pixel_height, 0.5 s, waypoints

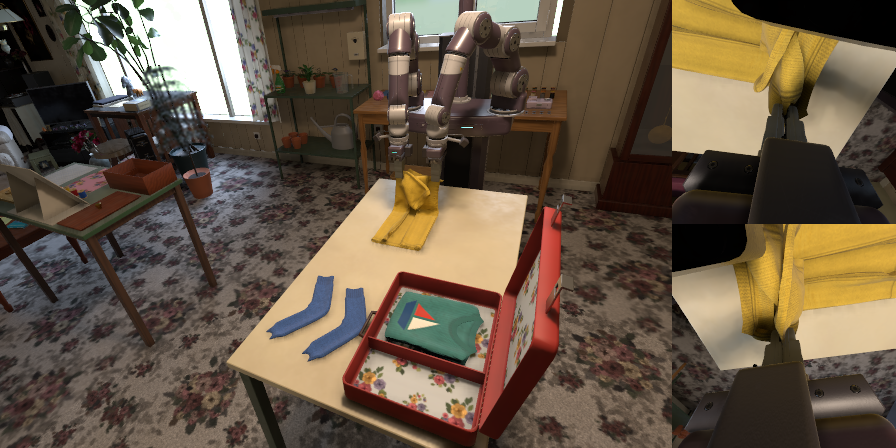R 168 615 1261, 0 100 1, -44 1 -90, 5. L 290 616 1207, 1 100 1, 45 -1 89, 7. Base. Camera 770, -6 54 84, 99 11 0

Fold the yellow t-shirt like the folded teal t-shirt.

R394177161500500501498 L432181159500500500497 B500500500
